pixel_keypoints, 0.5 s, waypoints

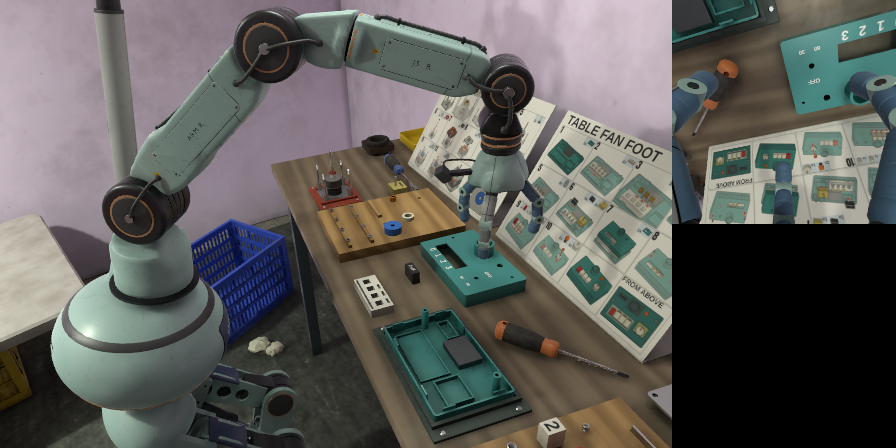R 270 10 873, 9 86 51, 46 -49 74, 119, tips 0 -68 147, 58 33 146, -58 33 146. Base. Camera 633, -9 -86 -50

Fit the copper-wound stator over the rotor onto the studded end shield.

R661412499645541497665478502t500500500i501500500m500500500 B532434501
